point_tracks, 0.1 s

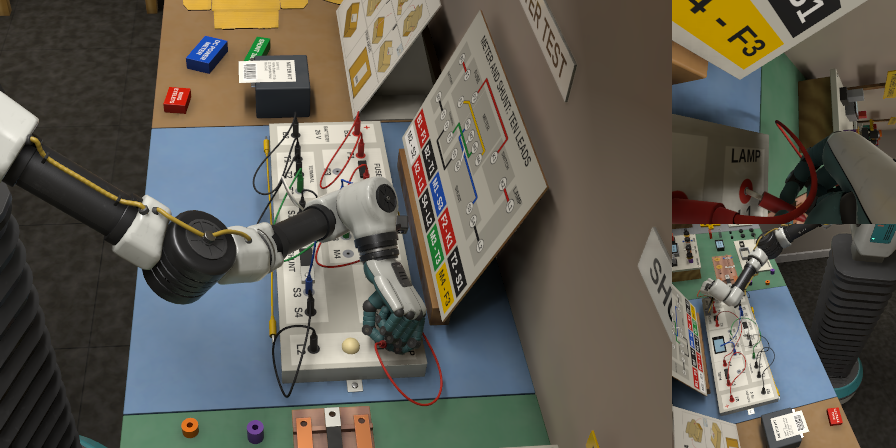R 70 190 1358, -36 91 20, 80 41 -44, 0, tips 17 35 106, 19 56 108, 7 45 63, -10 43 56, -22 42 51. Base. Camera 1131, 3 -72 -69
0: (411.5, 277.6, 1.334)
1: (375.8, 346.1, 1.363)
2: (386.8, 352.5, 1.354)
3: (0.017, 0.035, 0.106)
4: (0.019, 0.056, 0.108)
5: (0.007, 0.045, 0.063)
6: (-0.010, 0.043, 0.056)
7: (-0.022, 0.042, 0.051)
base: (0.000, 0.000, 0.000)

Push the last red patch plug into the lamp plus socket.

0: (413.5, 274.7, 1.338)
1: (377.8, 343.7, 1.364)
2: (388.7, 349.9, 1.355)
3: (0.018, 0.043, 0.102)
4: (0.021, 0.048, 0.103)
5: (0.007, 0.045, 0.062)
6: (-0.010, 0.043, 0.055)
